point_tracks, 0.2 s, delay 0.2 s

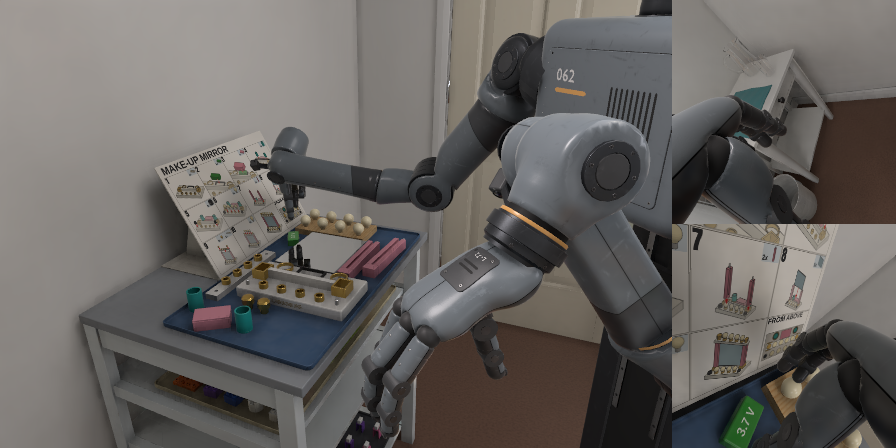R -120 -42 1320, 4 92 38, -6 -38 92, 67, tips 17 6 124, 27 89 124, 6 90 124, -13 40 67. L 91 140 443, 4 92 38, 96 -14 24, 96, tips 17 13 122, 29 -106 123, 6 -107 125, -18 -107 121. Camera 1346, -4 -92 -38
0: (286.5, 164.0, 1.274)
1: (289.8, 213.3, 1.280)
2: (290.5, 201.9, 1.360)
3: (0.017, 0.006, 0.124)
4: (0.027, 0.089, 0.124)
5: (0.006, 0.090, 0.124)
6: (-0.013, 0.040, 0.067)
10: (442.3, 259.9, 0.397)
11: (493.4, 365.7, 0.457)
12: (375.8, 394.0, 0.429)
13: (0.017, 0.013, 0.122)
14: (0.029, -0.106, 0.123)
15: (0.006, -0.107, 0.125)
16: (-0.018, -0.107, 0.121)

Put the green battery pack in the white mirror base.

0: (288.0, 183.3, 1.293)
1: (291.0, 232.0, 1.298)
2: (291.8, 219.2, 1.380)
3: (0.017, 0.004, 0.124)
4: (0.027, 0.090, 0.124)
5: (0.006, 0.090, 0.125)
10: (442.3, 260.5, 0.397)
11: (493.4, 366.3, 0.457)
12: (375.7, 394.8, 0.428)
